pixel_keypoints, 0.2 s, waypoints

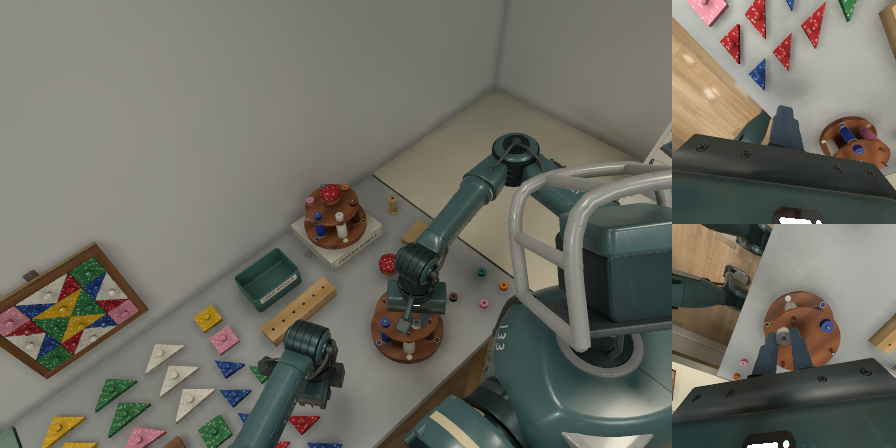R 167 201 1045, 13 63 77, -98 -3 18, 19. L -21 320 952, 11 64 76, 20 -77 61, 0. Base. Camera 1089, -12 -63 -77

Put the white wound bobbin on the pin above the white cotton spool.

R569613500577657501561657499 L479710500489740501487759498 B500500500
